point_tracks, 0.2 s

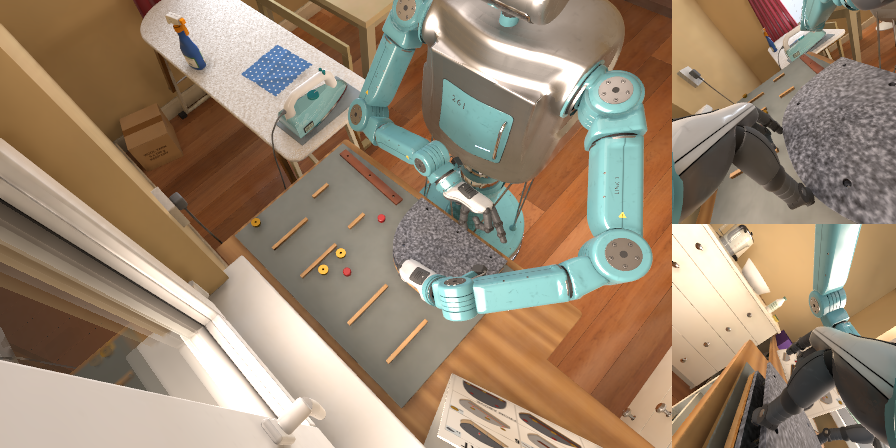R 358 22 1020, 30 84 45, 56 23 -80, 67, tips 18 -8 122, 15 105 124, 6 44 75. L 196 137 1006, 18 33 92, 76 54 -35, 66, tips 14 10 122, 15 -98 125, 6 -44 75. Base. Camera 1043, -12 -46 -88
0: (473.9, 188.8, 0.966)
1: (466.7, 227.5, 1.055)
2: (496.7, 236.4, 0.985)
3: (0.018, -0.008, 0.122)
4: (0.015, 0.105, 0.124)
5: (0.006, 0.044, 0.075)
10: (416.0, 268.2, 0.895)
11: (431.2, 290.4, 0.992)
12: (401.7, 269.4, 1.021)
13: (0.014, 0.010, 0.122)
14: (0.015, -0.098, 0.125)
15: (0.006, -0.044, 0.075)
base: (0.000, 0.000, 0.000)

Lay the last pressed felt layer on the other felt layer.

0: (472.6, 190.5, 0.967)
1: (465.3, 229.4, 1.055)
2: (495.0, 238.0, 0.987)
3: (0.009, -0.006, 0.122)
5: (0.006, 0.043, 0.075)
10: (416.4, 268.1, 0.898)
11: (430.8, 289.6, 0.995)
12: (402.8, 269.6, 1.024)
13: (0.020, 0.008, 0.122)
14: (0.017, -0.093, 0.127)
15: (0.006, -0.043, 0.075)
